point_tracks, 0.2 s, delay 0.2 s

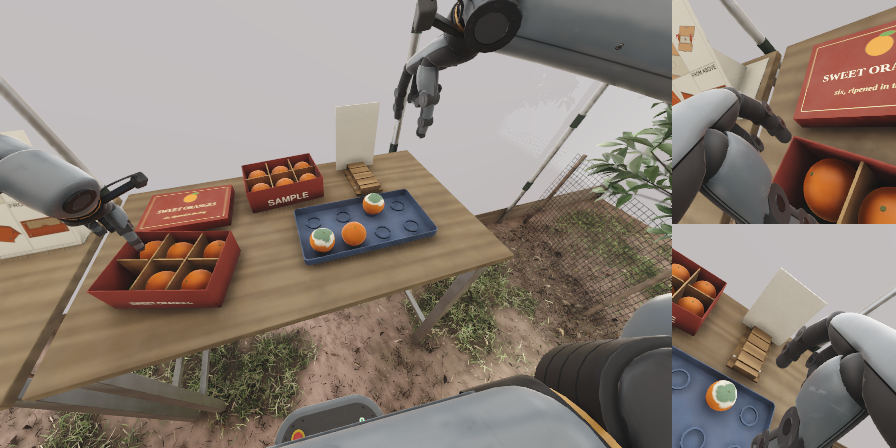R 143 -198 422, 0 69 73, -19 -71 67, 43, tips 17 6 124, 27 86 125, 6 44 75, -13 40 67. L -466 26 507, 1 69 73, 80 43 -41, 47, tips 16 -2 124, 27 -88 125, 6 -44 64, -13 -42 57. Base. Head -12 47. Camera 506, 0 -68 -73
0: (430.6, 35.6, 0.335)
1: (418.4, 125.1, 0.401)
2: (404.3, 111.8, 0.443)
3: (0.017, 0.006, 0.124)
4: (0.027, 0.086, 0.125)
5: (0.006, 0.044, 0.075)
6: (-0.013, 0.040, 0.067)
10: (85.3, 192.7, 0.419)
11: (135.2, 241.2, 0.493)
12: (122.7, 227.8, 0.521)
13: (0.016, -0.002, 0.124)
14: (0.027, -0.088, 0.125)
15: (0.006, -0.044, 0.064)
16: (-0.013, -0.042, 0.057)
base: (0.000, 0.000, 0.000)
head: (-0.202, 0.816)

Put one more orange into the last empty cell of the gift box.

0: (430.6, 35.6, 0.335)
1: (418.4, 125.1, 0.401)
2: (404.2, 111.8, 0.443)
3: (0.016, 0.006, 0.124)
4: (0.027, 0.087, 0.125)
10: (74.6, 182.1, 0.402)
11: (127.7, 233.9, 0.475)
12: (115.7, 220.8, 0.503)
13: (0.017, -0.004, 0.124)
15: (0.006, -0.043, 0.074)
16: (-0.013, -0.040, 0.066)
